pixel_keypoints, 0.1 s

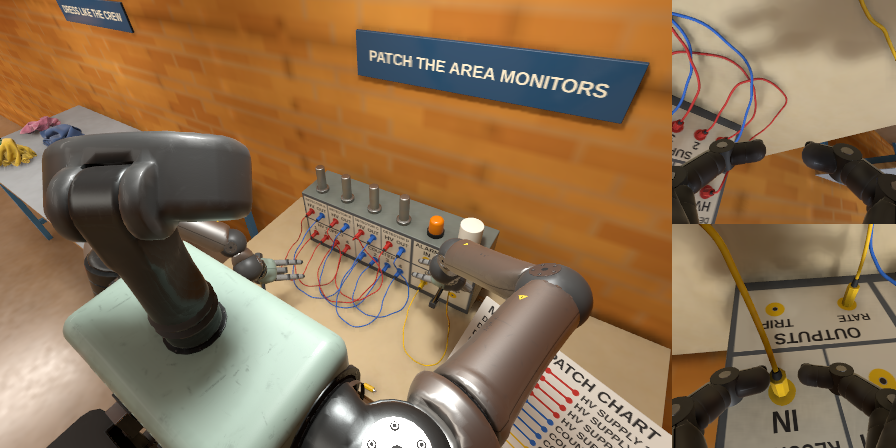R 338 173 1099, 32 29 90, -84 -35 42, 20, tips 0 -20 129, 23 103 129, 0 18 131, -23 102 130. L -214 163 1211, 8 21 97, -99 15 5, 26, tips 0 23 129, 23 -103 129, 0 -21 130, -23 -103 129. Base. Camera 1071, -9 -73 -68

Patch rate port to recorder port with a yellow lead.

R611577500618590502608582498t500504501i500500500m500496500r500500500 L424568500426575500442572500t500500499i500500500m500500500r500501500 B500500500
